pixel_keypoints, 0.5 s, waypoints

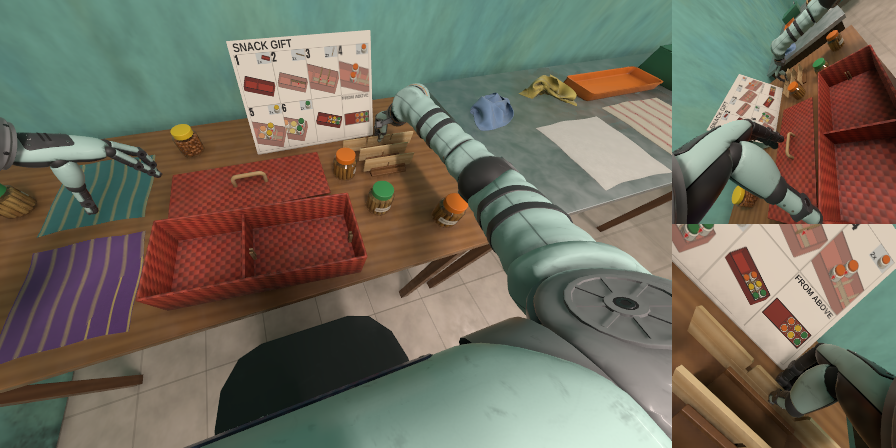R 145 -293 760, -4 51 86, -25 -84 49, 0, tips 13 32 104, 17 42 105, 3 43 106. L -338 -56 357, -4 51 86, -62 66 -42, 81, tips 13 10 103, 18 -89 104, 3 -90 105. Base. Head -17 52. Camera 544, 4 -51 -86

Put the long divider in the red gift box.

R559259340549331360545322369t505534479i498478487m501485491 L208345500t500500500i500500500m500500500 B500500500
